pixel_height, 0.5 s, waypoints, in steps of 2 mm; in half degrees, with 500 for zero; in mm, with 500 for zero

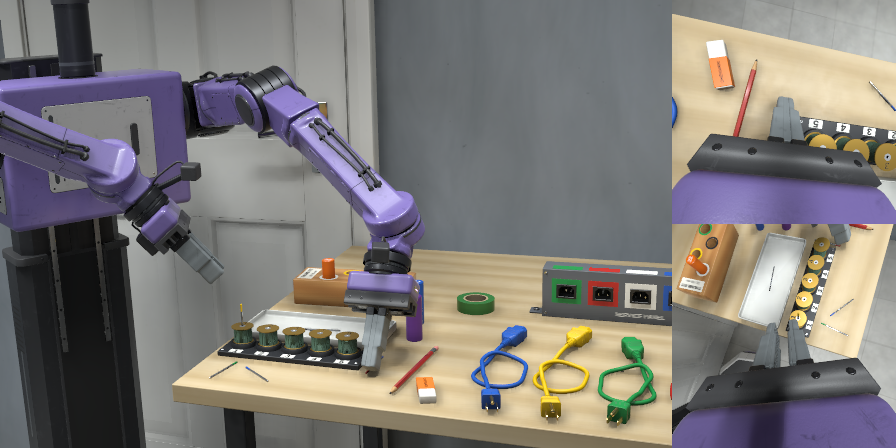R -203 397 1359, 64 77 6, 10 0 -100, 16. L 29 498 1226, -20 82 -54, -94 0 35, 0. Camera 1298, -1 24 97, 100 4 0

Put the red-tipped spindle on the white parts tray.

R212269450 L372353405500500500501
